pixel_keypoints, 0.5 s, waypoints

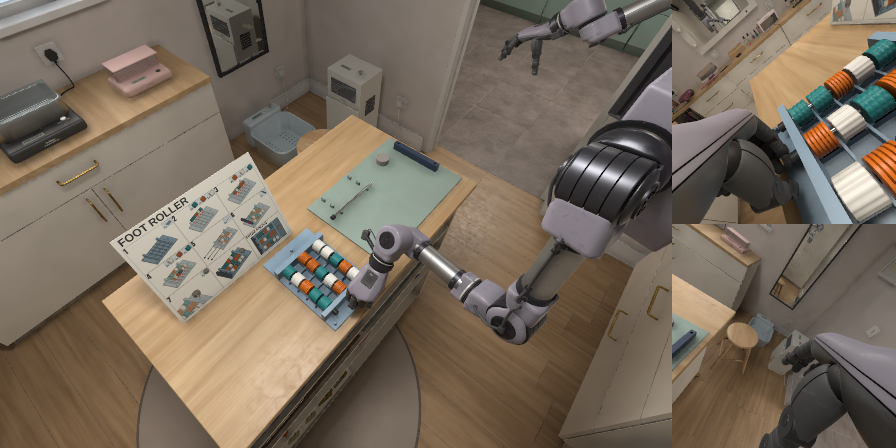R 581 -510 1149, 0 58 81, -63 -63 45, 96, tips 15 -12 123, 26 105 124, 5 106 125, -16 106 122, -40 102 103. L 64 207 1024, 0 58 81, 67 -60 43, 16, tips 15 -31 124, 22 -62 125, 5 -62 125, -11 -40 66, -27 -38 59. Base. Camera 1837, 0 -58 -81

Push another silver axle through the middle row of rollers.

R697201500t500500500 L525562475528586479517601476t500500500i500498500m500498500r500500499l500500500 B500500500
